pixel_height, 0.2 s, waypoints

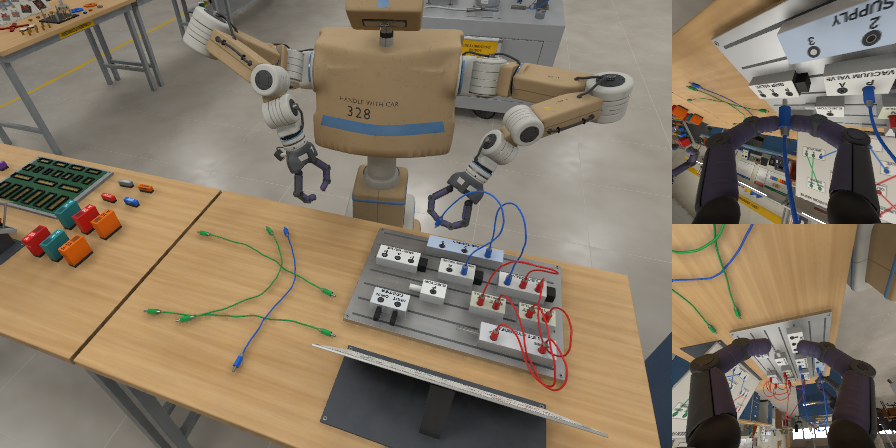R -69 668 833, 32 93 -16, 58 -6 81, 26, tips 0 -22 130, 0 21 130. L 233 734 786, -57 78 -25, 70 29 -65, 8, tips 0 13 129, 0 -11 130. Base. Camera 871, -3 68 73, 100 4 0

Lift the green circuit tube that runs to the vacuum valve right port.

R300192195507512510501t500500500i500500500 L443227111489516480492t500486490i500524483 B500500500
